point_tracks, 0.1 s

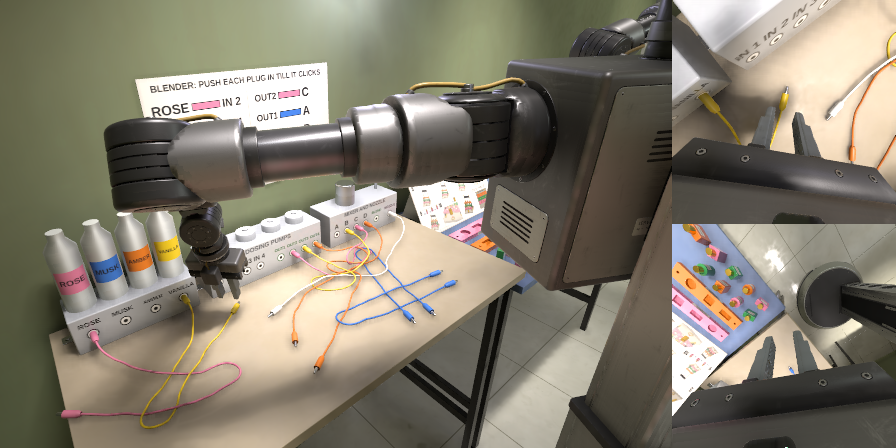R 534 -105 939, 2 89 45, 22 43 -87, 26. L -239 151 870, 6 75 66, 99 4 -14, 25. Camera 590, -2 -89 -45
0: (570.4, 129.2, 0.885)
1: (551.2, 176.1, 0.959)
2: (565.0, 182.6, 0.919)
10: (212.9, 253.3, 0.791)
11: (237.1, 291.6, 0.867)
12: (217.6, 290.2, 0.874)

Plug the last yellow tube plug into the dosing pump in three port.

0: (570.2, 129.3, 0.885)
1: (551.0, 176.2, 0.959)
2: (564.8, 182.7, 0.919)
10: (214.4, 257.7, 0.799)
11: (238.3, 295.2, 0.875)
12: (219.1, 293.7, 0.882)
